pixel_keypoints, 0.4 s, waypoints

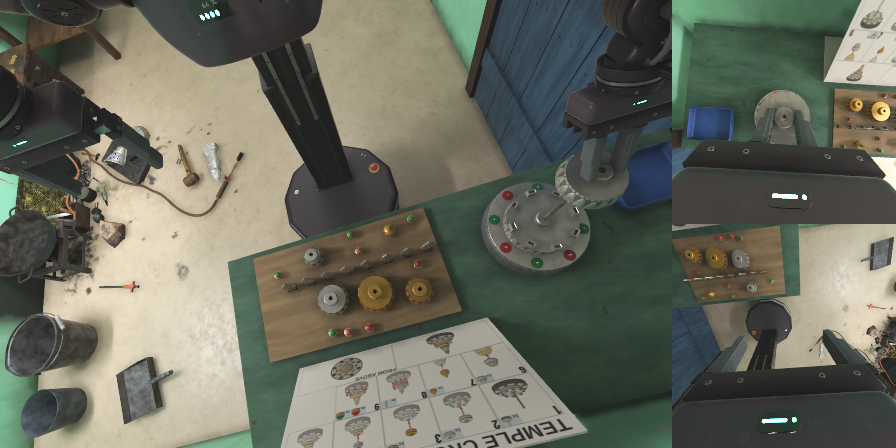R -289 -67 427, 19 31 93, -95 28 10, 110. L 382 -81 474, 28 72 64, -96 28 10, 29. Base. Camera 778, -19 -31 -93

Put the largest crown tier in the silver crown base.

R173337501 L778310555751428543764422549 B500500500
